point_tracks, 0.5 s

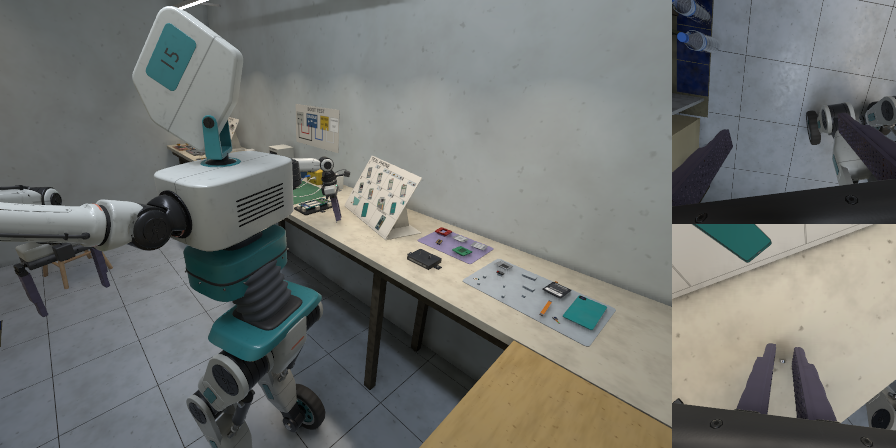R 11 -35 1529, 22 89 40, -9 43 -90, 21. L -666 183 827, -3 91 42, 52 -35 78, 128. Base. Camera 1446, 2 -91 -42
0: (331.7, 192.2, 1.481)
1: (337.8, 214.0, 1.548)
2: (337.0, 217.5, 1.511)
10: (59.1, 253.9, 0.776)
11: (105.7, 280.4, 0.885)
12: (39.1, 310.8, 0.769)
base: (0.000, 0.000, 0.000)

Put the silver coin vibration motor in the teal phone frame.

0: (321.9, 195.2, 1.493)
1: (336.4, 213.9, 1.548)
2: (335.7, 217.3, 1.512)
10: (59.0, 254.0, 0.776)
11: (105.7, 280.4, 0.885)
12: (39.2, 310.8, 0.769)
